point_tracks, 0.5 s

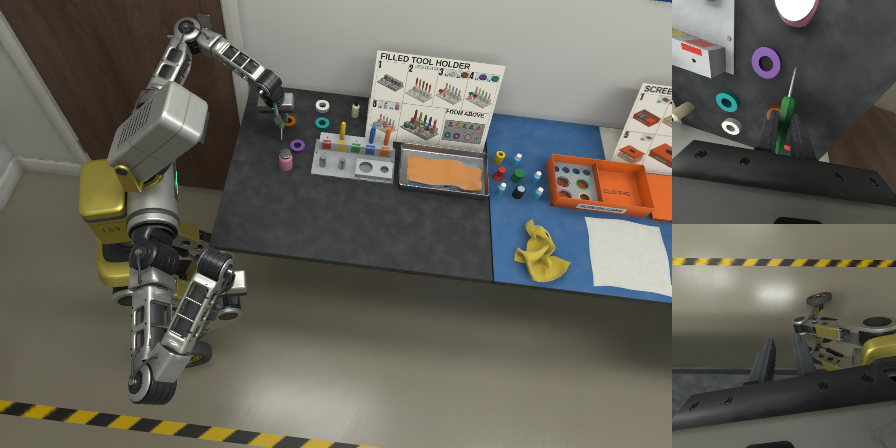R -274 191 1262, -6 49 87, -99 8 -12, 25. L -182 -352 1668, 7 30 95, -100 0 8, 17. Base. Camera 1387, 6 -49 -87
0: (219.9, 280.0, 1.157)
1: (235.4, 297.8, 1.264)
2: (217.5, 299.6, 1.259)
10: (273.7, 98.2, 1.554)
11: (275.1, 117.7, 1.669)
12: (285.9, 117.6, 1.667)
base: (0.000, 0.000, 0.000)

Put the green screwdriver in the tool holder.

0: (219.9, 280.1, 1.157)
1: (235.4, 297.9, 1.264)
2: (217.5, 299.6, 1.259)
10: (274.6, 105.0, 1.530)
11: (281.0, 115.7, 1.650)
12: (287.0, 116.1, 1.647)
